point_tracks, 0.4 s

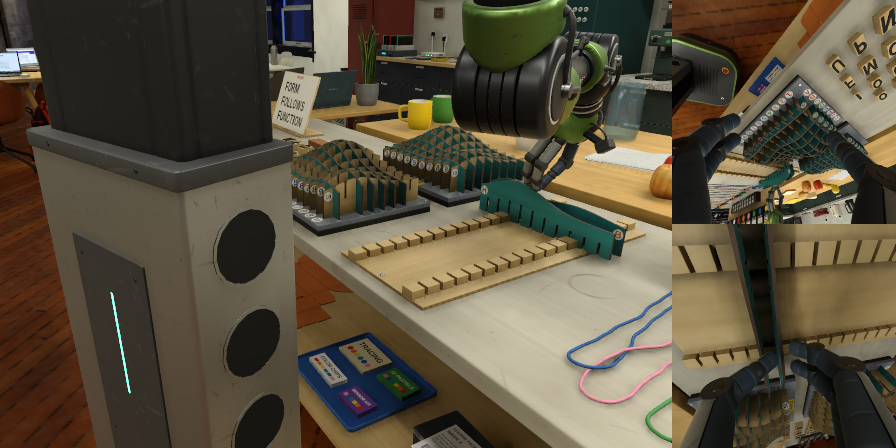R 371 -80 963, -31 80 52, -82 5 -57, 12, tips 0 -15 146, 12 14 146, -12 14 147. L -249 -252 1121, 43 83 36, 35 -52 78, 94, tips 0 56 146, 12 -55 147, -12 -55 146. Base. Camera 381, -1 -93 -36
0: (574.7, 120.1, 0.901)
1: (543.9, 179.1, 0.972)
2: (533.5, 179.2, 0.954)
3: (0.000, -0.015, 0.146)
4: (0.012, 0.014, 0.146)
5: (-0.012, 0.014, 0.147)
10: (187.5, 50.8, 1.078)
11: (231.2, 95.2, 1.166)
12: (203.0, 113.9, 1.077)
13: (0.000, 0.056, 0.146)
14: (0.012, -0.055, 0.147)
15: (-0.012, -0.055, 0.146)
base: (0.000, 0.000, 0.000)

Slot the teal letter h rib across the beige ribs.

0: (572.5, 131.7, 0.907)
1: (542.1, 189.5, 0.979)
2: (531.6, 189.7, 0.961)
3: (0.000, -0.015, 0.145)
5: (-0.012, 0.013, 0.147)
10: (187.4, 50.8, 1.078)
11: (231.3, 95.2, 1.166)
12: (202.9, 113.9, 1.076)
15: (-0.012, -0.056, 0.146)
